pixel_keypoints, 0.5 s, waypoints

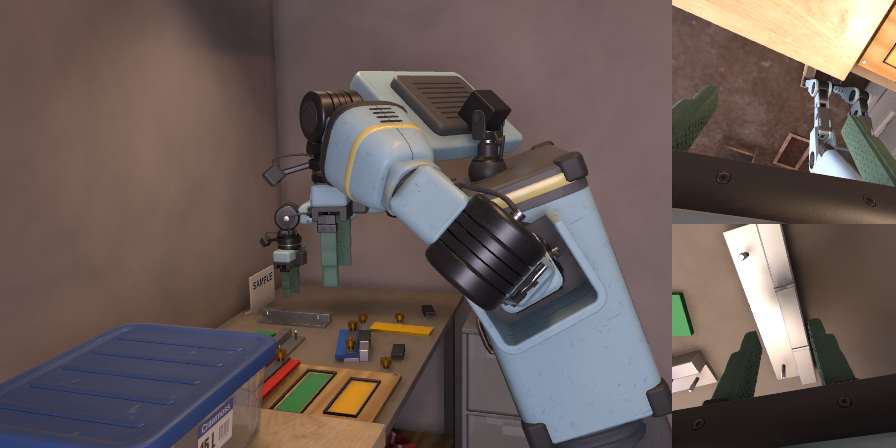R -122 184 1872, 3 98 17, 36 -17 92, 42. L 3 60 952, 4 99 17, 16 -17 97, 110. Base. Camera 589, -3 -98 -17

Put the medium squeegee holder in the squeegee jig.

R463561504460630504468620505 L498435500
